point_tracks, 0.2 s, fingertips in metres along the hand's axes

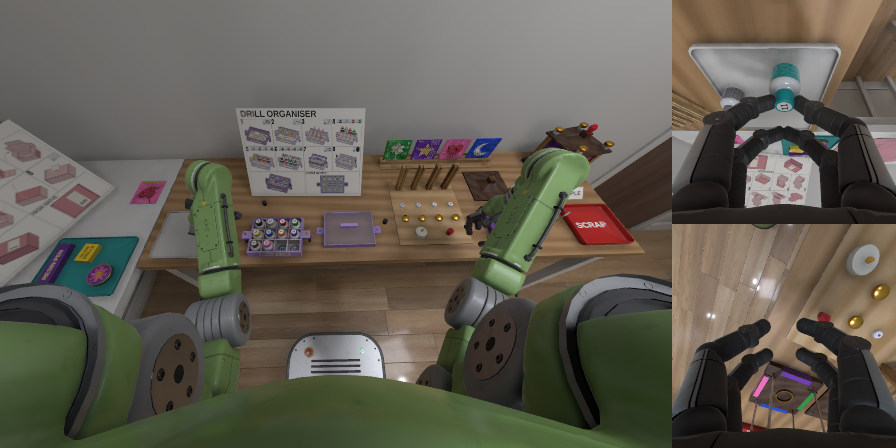R 418 31 646, 0 53 85, -50 -74 46, 26, tips 18 -21 146, 18 21 147, -18 21 147, -18 -21 147. L -412 11 697, -50 44 75, -2 86 -52, 14, tips 18 15 145, 18 -15 146, -18 -5 142, -18 5 142. Base. Camera 685, 0 -52 -85
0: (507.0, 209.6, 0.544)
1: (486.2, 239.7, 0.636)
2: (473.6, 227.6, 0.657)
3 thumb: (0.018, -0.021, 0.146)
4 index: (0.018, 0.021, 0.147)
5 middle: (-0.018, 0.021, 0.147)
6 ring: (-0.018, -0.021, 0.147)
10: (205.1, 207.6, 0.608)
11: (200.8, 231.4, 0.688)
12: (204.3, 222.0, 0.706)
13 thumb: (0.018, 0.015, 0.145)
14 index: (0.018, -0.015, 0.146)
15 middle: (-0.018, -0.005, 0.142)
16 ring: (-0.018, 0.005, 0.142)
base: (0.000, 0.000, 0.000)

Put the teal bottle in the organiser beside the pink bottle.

0: (507.1, 209.7, 0.544)
1: (486.3, 239.8, 0.636)
2: (473.6, 227.6, 0.657)
3 thumb: (0.018, -0.021, 0.147)
4 index: (0.018, 0.022, 0.147)
5 middle: (-0.018, 0.022, 0.147)
10: (211.5, 201.9, 0.579)
11: (207.5, 223.3, 0.667)
12: (210.4, 217.7, 0.677)
13 thumb: (0.018, -0.007, 0.135)
14 index: (0.018, 0.018, 0.129)
15 middle: (-0.018, 0.015, 0.131)
16 ring: (-0.018, -0.015, 0.131)
